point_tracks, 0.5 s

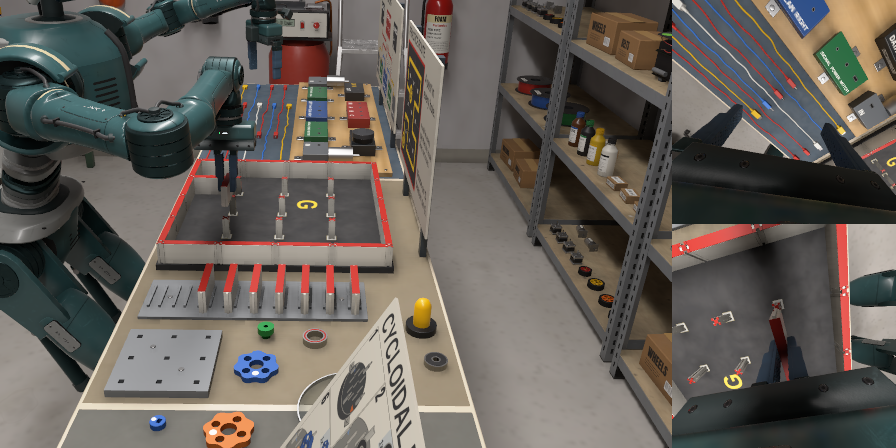R -208 -76 1258, -2 93 37, -100 -1 -3, 11. L -187 -406 1724, -3 89 45, 59 38 -71, 110. Base. Camera 1448, 3 -89 -45
0: (223.8, 121.8, 1.215)
1: (234.3, 183.7, 1.259)
2: (218.1, 183.4, 1.258)
10: (262.7, 21.3, 1.671)
11: (276.7, 73.7, 1.678)
12: (251.4, 63.4, 1.771)
base: (0.000, 0.000, 0.000)

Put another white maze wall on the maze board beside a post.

0: (224.5, 123.9, 1.219)
1: (232.3, 185.3, 1.264)
2: (221.8, 185.2, 1.263)
10: (262.7, 21.2, 1.670)
11: (276.7, 73.7, 1.678)
12: (251.4, 63.3, 1.771)
